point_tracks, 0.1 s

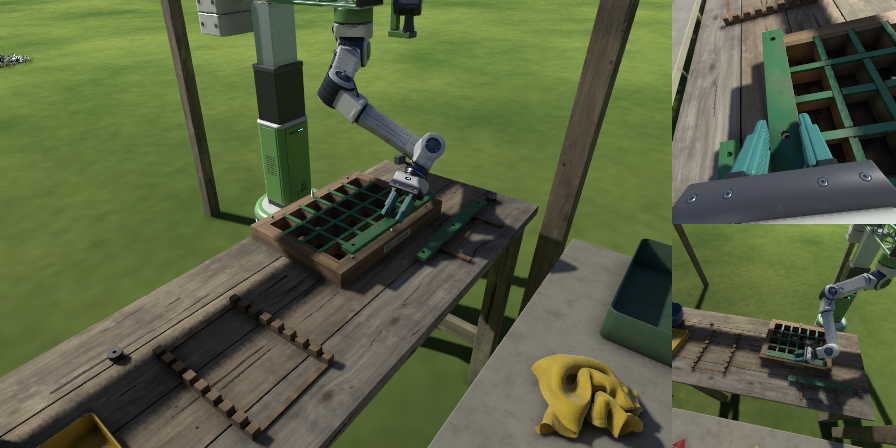R 160 -24 1252, -49 86 -13, -74 -33 58, 38. Base. Camera 748, -2 -85 -53
0: (411.7, 178.1, 1.267)
1: (400.4, 217.7, 1.235)
2: (383.6, 211.1, 1.269)
base: (0.000, 0.000, 0.000)

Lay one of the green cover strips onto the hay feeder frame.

0: (411.7, 178.6, 1.269)
1: (394.8, 216.0, 1.248)
2: (388.9, 213.7, 1.260)
